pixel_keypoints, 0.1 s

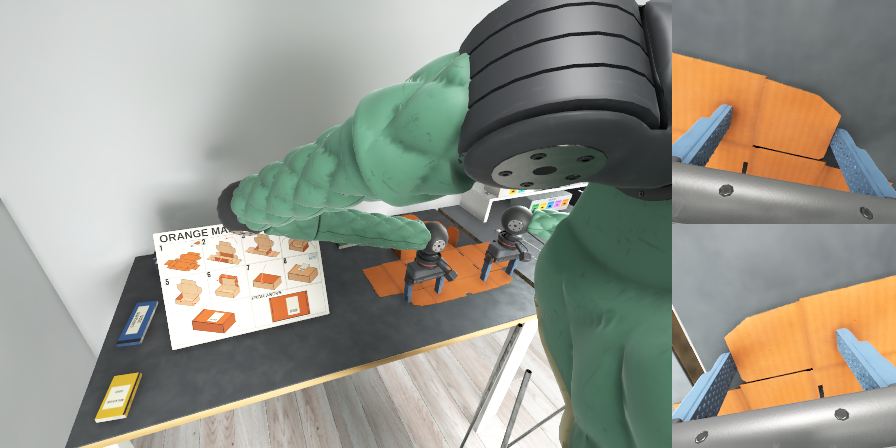R 539 168 1060, -4 86 51, -95 13 -30, 97. L 269 215 979, 3 85 53, -94 20 -26, 96. Base. Camera 700, 1 -86 -51

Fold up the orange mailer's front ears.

R670527496671567495645575498 L591553498570606498602592498 B500500500
